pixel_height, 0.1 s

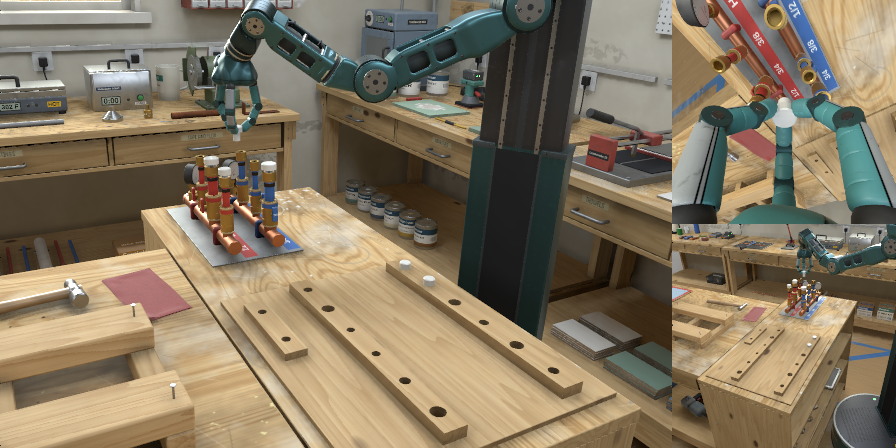R -210 334 1410, 0 100 0, 82 0 -58, 18, tips 0 -16 151, 15 9 151, -16 9 152. Base. Camera 594, 1 37 93, 100 -3 0

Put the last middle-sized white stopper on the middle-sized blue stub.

R237119262500510500513t500532477i461478465m540478464 B500500500
